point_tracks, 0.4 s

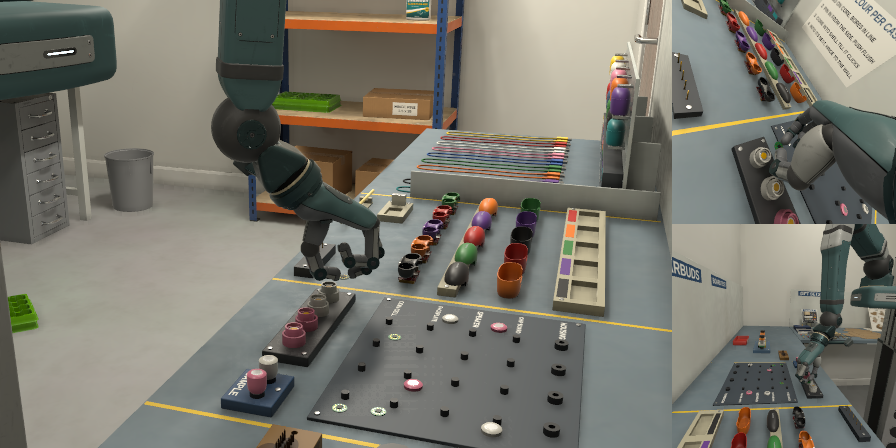R 13 72 1002, 3 94 33, 96 -12 25, 2, tips 18 33 107, 18 57 108, 7 44 71. Camera 1227, 1 -95 -32
0: (342.5, 187.8, 0.963)
1: (336.6, 282.1, 0.999)
2: (353.9, 279.7, 1.004)
3: (0.018, 0.033, 0.107)
4: (0.018, 0.057, 0.108)
5: (0.007, 0.044, 0.071)

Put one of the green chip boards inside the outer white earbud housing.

0: (327.6, 193.8, 0.973)
1: (322.8, 286.9, 1.009)
2: (338.8, 284.5, 1.015)
3: (0.018, 0.034, 0.106)
4: (0.018, 0.056, 0.108)
5: (0.007, 0.044, 0.070)
